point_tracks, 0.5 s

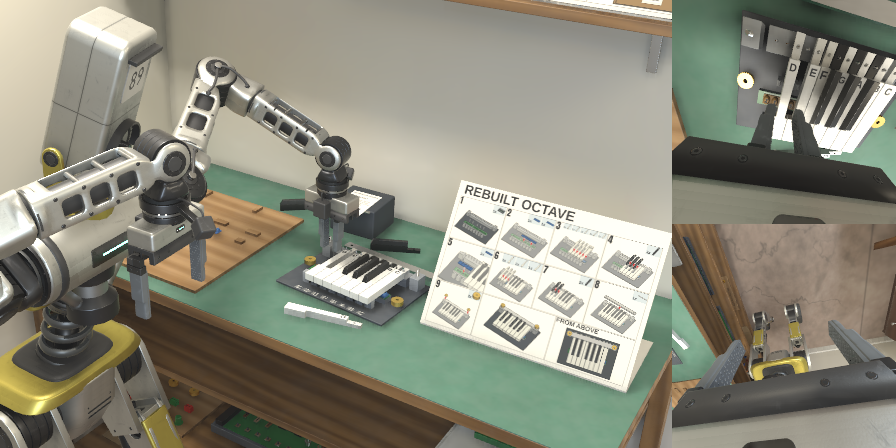R -236 95 1321, -2 89 46, -51 38 -77, 110. L -11 41 1986, -3 89 45, 80 29 -53, 23. Base. Camera 1033, 2 -89 -46
0: (165.1, 214.3, 1.266)
1: (199.0, 269.9, 1.371)
2: (139.9, 309.9, 1.271)
10: (331.2, 191.7, 1.931)
11: (337.7, 245.2, 1.974)
12: (321.9, 239.1, 1.997)
base: (0.000, 0.000, 0.000)

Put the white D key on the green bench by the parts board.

0: (165.2, 214.4, 1.266)
1: (199.0, 270.0, 1.371)
2: (139.9, 309.9, 1.271)
10: (331.0, 201.7, 1.941)
11: (336.6, 254.4, 1.986)
12: (322.7, 249.0, 2.006)
